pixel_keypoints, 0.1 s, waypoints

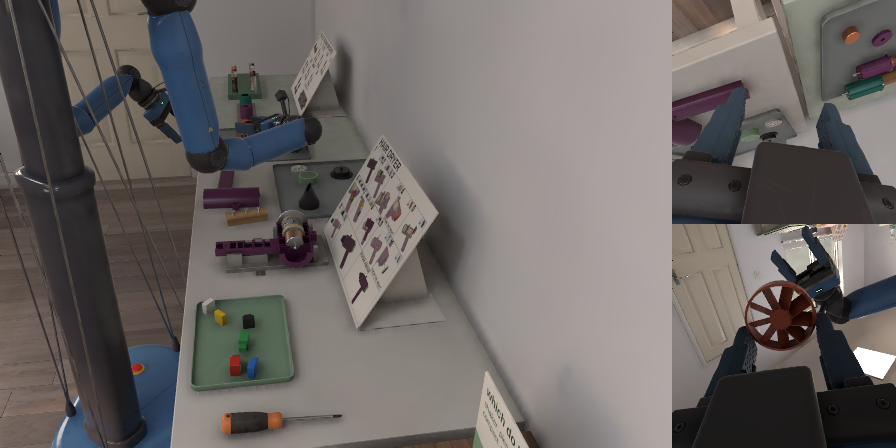R -256 -287 1739, -82 -16 56, -57 40 -72, 56. L -482 -291 1884, 56 60 57, 20 -77 61, 67. Base. Camera 802, 1 -87 -49

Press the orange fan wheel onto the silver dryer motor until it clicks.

R443355500419346498404356502 L318319501351346500341374500 B500500501
